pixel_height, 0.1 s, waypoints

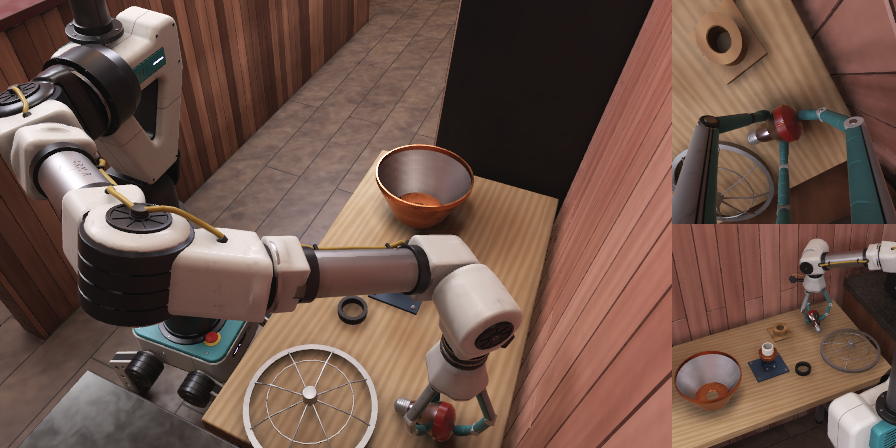R 162 762 329, 0 100 0, 1 0 -100, 49, tips 0 -31 199, 27 16 199, -26 15 199. Camera 793, 0 71 70, 100 0 0

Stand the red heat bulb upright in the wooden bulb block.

R439413045500500500482t500516496i479488494m519489494
